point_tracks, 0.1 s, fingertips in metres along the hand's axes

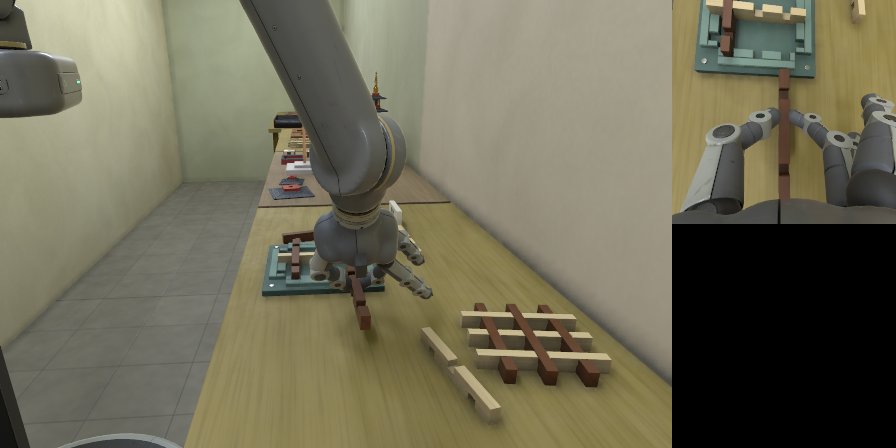R 30 89 693, 3 60 80, 100 -8 3, 7, tips 0 -16 175, 30 106 171, 0 15 178, -30 107 171. Camera 378, 0 -95 -32
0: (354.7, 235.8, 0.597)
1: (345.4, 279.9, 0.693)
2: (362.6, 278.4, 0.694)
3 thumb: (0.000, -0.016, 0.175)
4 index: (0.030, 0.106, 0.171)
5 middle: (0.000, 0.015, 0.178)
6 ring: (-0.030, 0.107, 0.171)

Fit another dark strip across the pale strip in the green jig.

0: (352.9, 214.3, 0.626)
1: (346.3, 259.3, 0.722)
2: (358.3, 258.3, 0.723)
3 thumb: (0.000, 0.005, 0.165)
4 index: (0.030, 0.099, 0.175)
5 middle: (0.000, -0.018, 0.160)
6 ring: (-0.030, 0.108, 0.171)
